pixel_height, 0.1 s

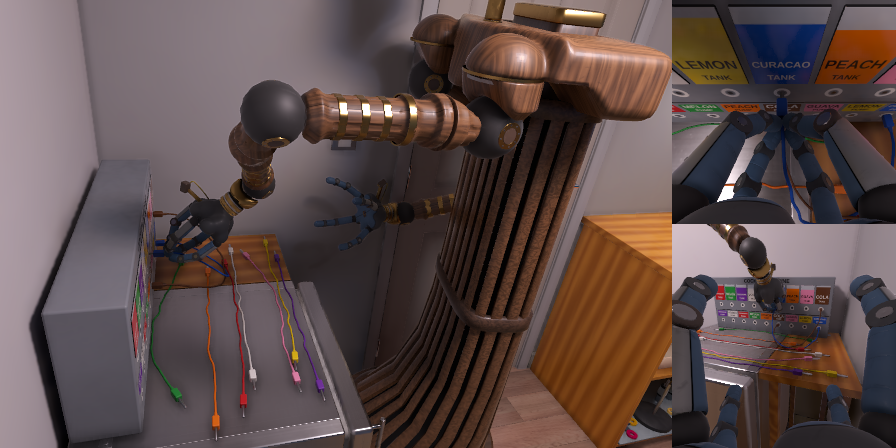R 68 654 1361, -84 -17 -51, -48 68 56, 195, tips 0 -110 179, 109 0 179, 0 109 179, -109 0 179. L -353 654 1058, -73 65 -20, -63 -54 56, 8, tips 0 11 178, 12 -5 177, 0 -16 179, -15 0 179. Base. Camera 810, 4 45 89, 100 -10 0

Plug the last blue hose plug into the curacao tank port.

R336212155500500500500t500500500i500500500m500500500r500500500 L164250155500500500501t500503501i503505502m500502499r501500500 B500500500
